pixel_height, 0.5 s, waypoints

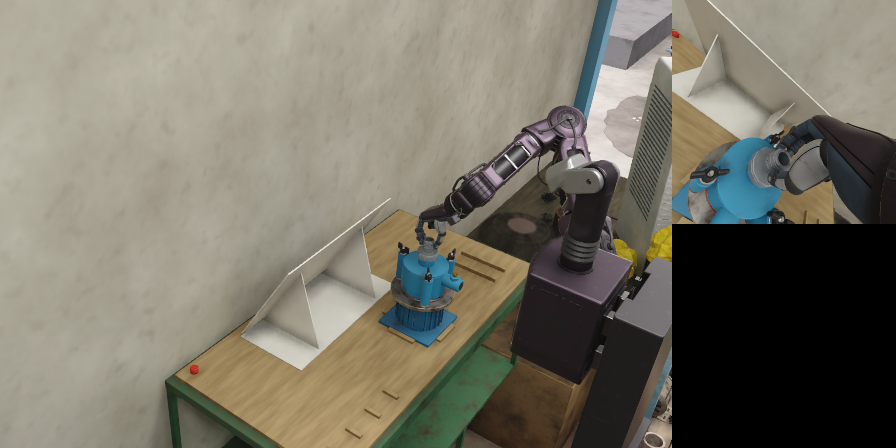R 270 980 1449, 1 100 -1, -77 2 64, 21, tips 12 22 104, 20 57 105, 4 55 105, -8 34 48, -19 34 44. Base. Camera 1238, 2 54 84, 100 -5 0

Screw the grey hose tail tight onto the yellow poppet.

R428241259500380502502t500500500i500500500m501503500r500499504l501499505 B500500500
